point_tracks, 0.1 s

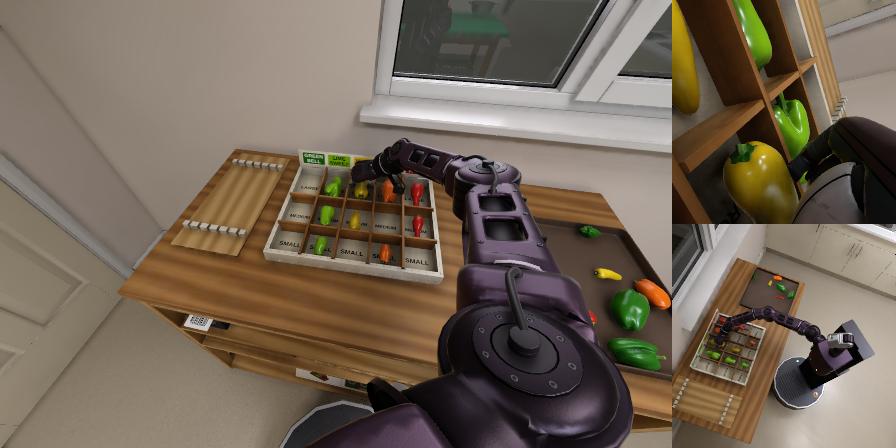R 78 -120 807, 2 24 97, -100 -4 3, 18, tips 14 17 105, 13 59 105, 6 37 53, -9 36 47, -18 35 43. Base. Head -34 49. Camera 581, 0 -66 -75
0: (363.0, 167.5, 0.691)
1: (366.0, 184.8, 0.807)
2: (353.7, 184.4, 0.808)
3: (0.014, 0.017, 0.105)
4: (0.013, 0.059, 0.105)
5: (0.006, 0.037, 0.053)
6: (-0.009, 0.036, 0.047)
7: (-0.018, 0.035, 0.043)
base: (0.000, 0.000, 0.000)
head: (-0.600, 0.851)

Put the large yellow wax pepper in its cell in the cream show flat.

0: (362.6, 172.5, 0.702)
1: (363.3, 188.7, 0.819)
2: (356.0, 188.5, 0.819)
3: (0.015, 0.030, 0.102)
4: (0.015, 0.047, 0.102)
